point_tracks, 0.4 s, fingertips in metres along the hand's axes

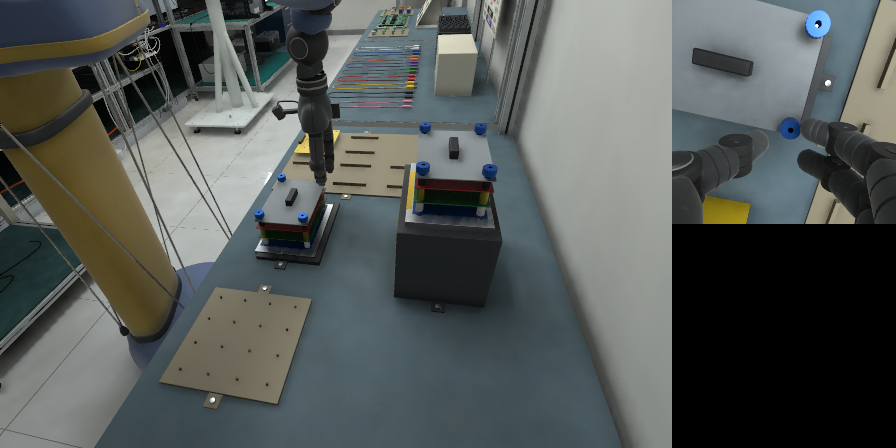R -31 -121 826, 8 78 62, 4 -63 78, 26, tips 0 -25 177, 15 24 178, -15 23 178. Base. Camera 538, -7 -78 -62
0: (315.2, 118.2, 0.752)
1: (320.4, 174.5, 0.809)
2: (321.8, 164.0, 0.844)
3 thumb: (0.000, -0.025, 0.177)
4 index: (0.015, 0.024, 0.178)
5 middle: (-0.015, 0.023, 0.178)
base: (0.000, 0.000, 0.000)

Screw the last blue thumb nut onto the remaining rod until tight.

0: (307.9, 89.0, 0.700)
1: (313.1, 155.3, 0.744)
2: (316.3, 137.7, 0.806)
3 thumb: (0.000, -0.042, 0.177)
4 index: (0.015, 0.041, 0.178)
5 middle: (-0.015, 0.040, 0.178)
